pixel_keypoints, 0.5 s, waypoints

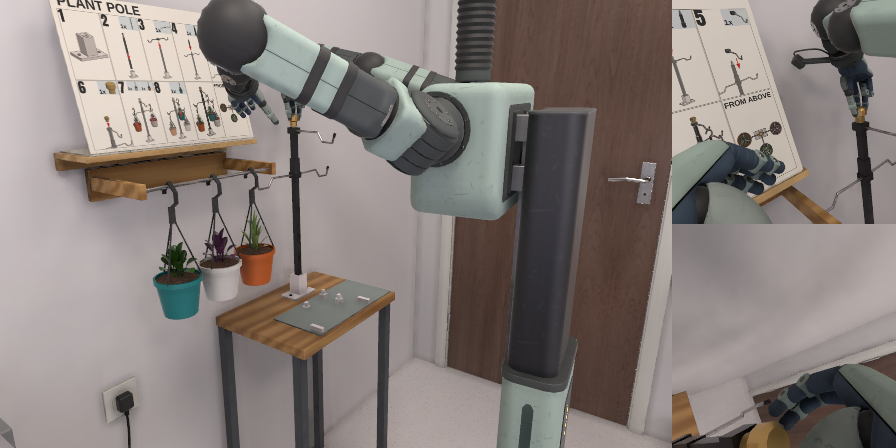R -124 -308 1404, 7 99 15, 28 -16 95, 35, tips 12 16 104, 20 63 105, 6 63 105, -8 35 51. L -161 -240 1071, 40 54 74, 64 42 -65, 81, tips 13 10 103, 18 -89 104, 3 -89 105, -11 -90 102. Base. Camera 1333, -1 -97 -26

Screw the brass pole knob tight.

R450274492463338501451340500t500500500i500500500m500499500r500499505 L395272499438345499414326499 B500500500
